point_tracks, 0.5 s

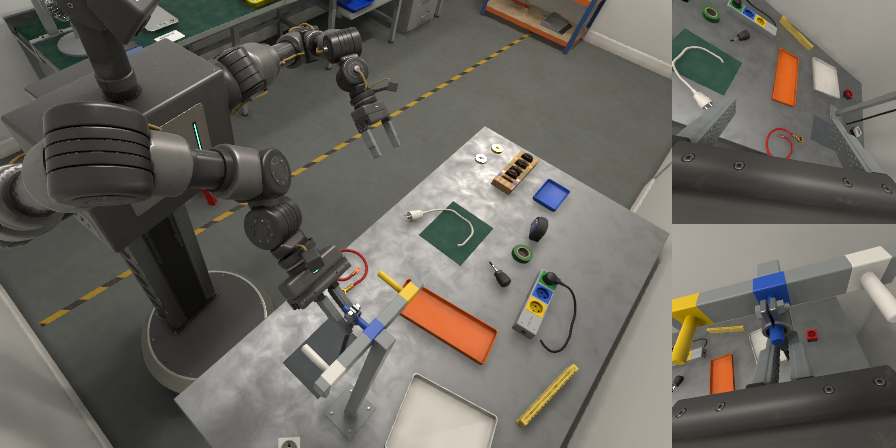R 22 164 681, 59 80 10, -68 56 -48, 12. L 134 -202 1091, 44 89 12, -52 37 -77, 110. Base. Camera 1087, 8 -59 -80
0: (305.1, 264.3, 0.669)
1: (354.4, 315.2, 0.689)
2: (341.5, 328.3, 0.673)
10: (365.6, 105.3, 1.076)
11: (374.3, 152.6, 1.041)
12: (395.2, 141.7, 1.141)
base: (0.000, 0.000, 0.000)

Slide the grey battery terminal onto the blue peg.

0: (308.4, 268.5, 0.667)
1: (355.5, 321.8, 0.684)
2: (347.5, 330.0, 0.674)
10: (365.5, 105.2, 1.076)
11: (374.2, 152.6, 1.041)
12: (395.1, 141.6, 1.141)
